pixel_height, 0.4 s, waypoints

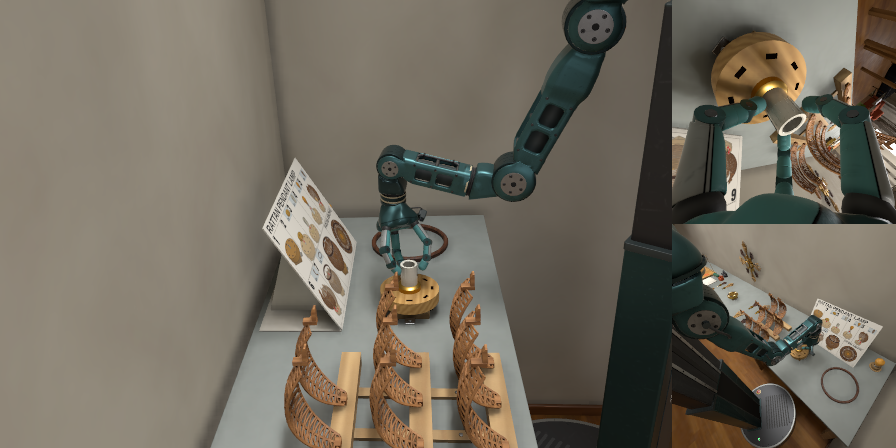R 109 746 1273, 15 81 -57, 20 -59 -78, 50, tips 0 -33 152, 29 17 153, -29 17 152. Base. Camera 855, -3 44 90, 100 7 0

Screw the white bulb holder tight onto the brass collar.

R406266110500453501472t500520493i475486489m524487490
